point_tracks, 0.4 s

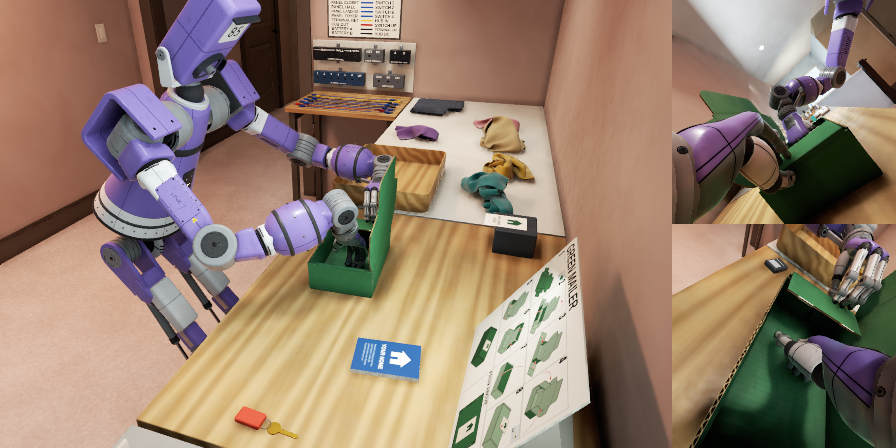R 22 128 1251, -9 96 26, 42 -20 89, 0, tips 64 96 80, 23 80 105, 5 82 111, -13 79 106. L 98 -13 1359, -9 97 -24, 20 26 94, 17, tips 15 -31 124, 21 -63 126, 3 -63 126, -13 -63 121. Base. Camera 701, -1 -89 -46
0: (347.5, 227.8, 1.221)
1: (341.7, 272.9, 1.242)
2: (344.8, 270.7, 1.260)
3: (0.064, 0.096, 0.080)
4: (0.023, 0.080, 0.105)
5: (0.005, 0.082, 0.111)
6: (-0.013, 0.079, 0.106)
10: (372.5, 178.5, 1.389)
11: (370.4, 220.0, 1.377)
12: (368.6, 216.5, 1.341)
13: (0.015, -0.031, 0.124)
14: (0.021, -0.063, 0.126)
15: (0.003, -0.063, 0.126)
16: (-0.013, -0.063, 0.121)
base: (0.000, 0.000, 0.000)

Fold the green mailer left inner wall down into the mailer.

0: (348.0, 229.8, 1.223)
1: (341.5, 274.9, 1.243)
2: (344.6, 272.8, 1.261)
3: (0.064, 0.095, 0.080)
5: (0.004, 0.089, 0.115)
10: (372.6, 178.9, 1.380)
11: (370.4, 220.7, 1.374)
12: (368.4, 218.0, 1.340)
13: (0.015, -0.032, 0.125)
14: (0.021, -0.063, 0.125)
15: (0.004, -0.062, 0.126)
